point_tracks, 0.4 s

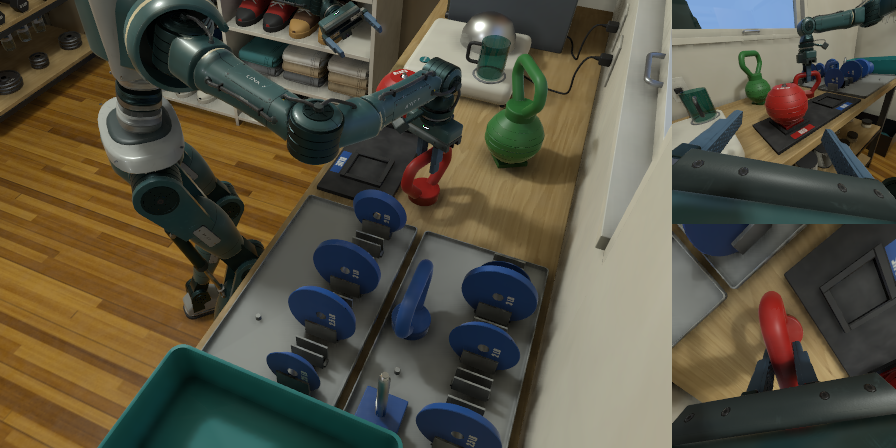R 196 -129 1196, 0 69 73, -68 -53 51, 25. L 62 -487 1483, 51 69 -52, -82 56 -6, 110. Base. Camera 1712, 0 -69 -72
0: (433.9, 115.9, 1.109)
1: (435.0, 167.5, 1.184)
2: (419.0, 157.5, 1.207)
10: (335.4, 16.7, 1.546)
11: (338.2, 52.5, 1.479)
12: (378.5, 25.7, 1.487)
base: (0.000, 0.000, 0.000)

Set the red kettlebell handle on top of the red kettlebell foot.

0: (435.9, 102.3, 1.087)
1: (432.3, 153.0, 1.168)
2: (425.0, 148.5, 1.179)
